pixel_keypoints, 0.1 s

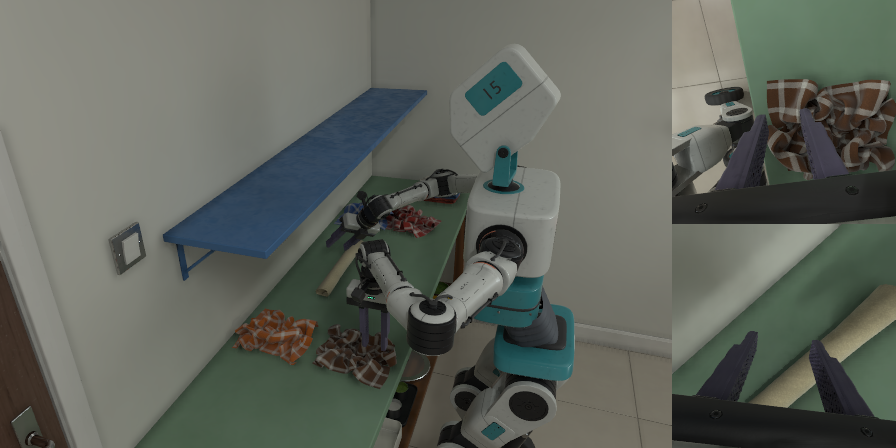R 7 72 1897, -52 49 70, 85 17 50, 61. L 98 300 1371, 4 90 44, -93 -13 34, 38. Base. Camera 999, -4 -90 -44

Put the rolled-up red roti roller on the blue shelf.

R519503500492527502513534498 L537616500 B500500500
